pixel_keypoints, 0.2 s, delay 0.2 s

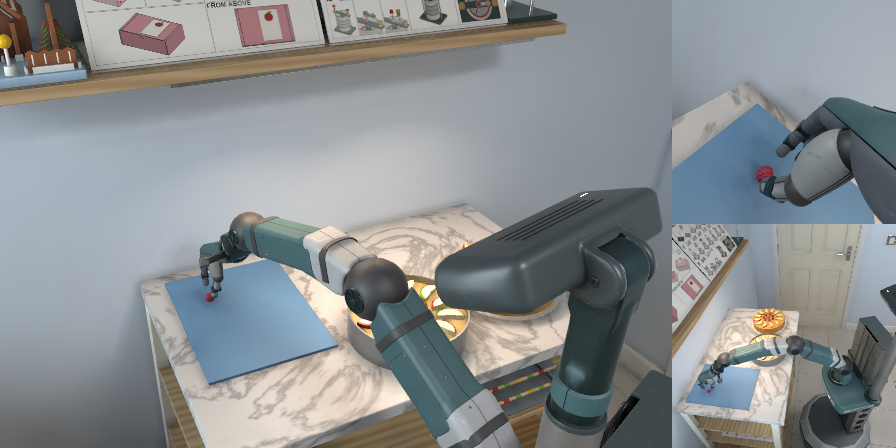R -275 135 1466, -18 85 49, -51 -51 69, 16, tips 15 25 125, 15 69 126, 7 44 74. Base. Camera 894, 1 -87 -50

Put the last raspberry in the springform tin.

R379535507376609508371597505t500500500i499500500m500500500 B500500500
